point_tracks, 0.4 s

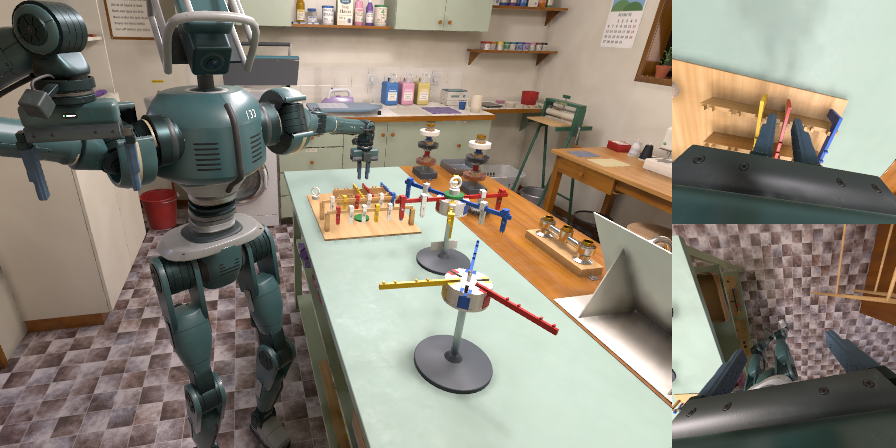R -361 -56 602, -3 90 44, -93 14 -35, 110. L 116 -206 1760, -3 90 43, 98 -7 20, 22. Base. Camera 1511, 3 -90 -44
0: (68.9, 101.0, 0.549)
1: (138.3, 180.2, 0.625)
2: (37.9, 189.9, 0.579)
10: (363.6, 147.9, 1.708)
11: (366.7, 175.0, 1.764)
12: (357.3, 175.4, 1.755)
base: (0.000, 0.000, 0.000)

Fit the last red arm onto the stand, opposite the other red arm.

0: (68.7, 101.1, 0.549)
1: (138.1, 180.3, 0.624)
2: (37.7, 190.0, 0.579)
10: (364.0, 149.8, 1.713)
11: (367.1, 176.8, 1.769)
12: (357.7, 177.2, 1.761)
